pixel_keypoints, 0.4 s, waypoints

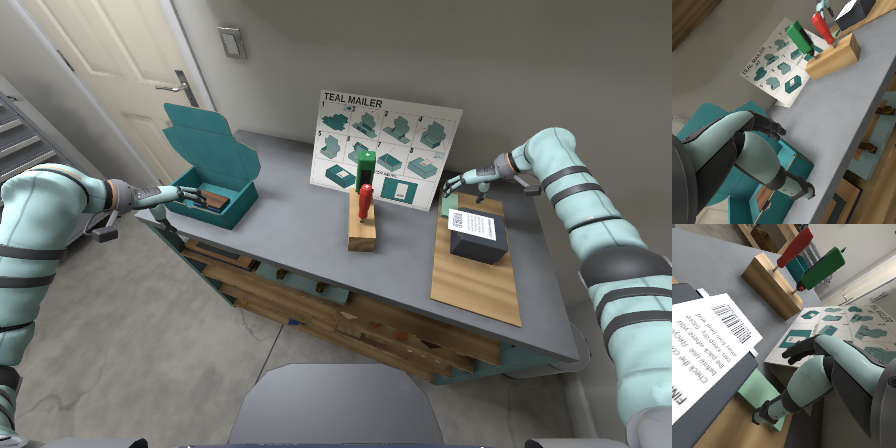R 365 -78 646, 3 55 83, -95 -24 20, 76, tips 13 -5 104, 18 83 105, 3 83 105. L -343 -18 521, 11 51 85, -63 70 -34, 73, tips 13 3 104, 17 -81 105, 3 -82 105. Base. Head 0 46. Camera 546, 0 -63 -78

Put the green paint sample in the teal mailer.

R633439601629484589600475584t500500500m500500500 L310435500334510498370466502t500500500i500500500m500499500 B500500500 E500500
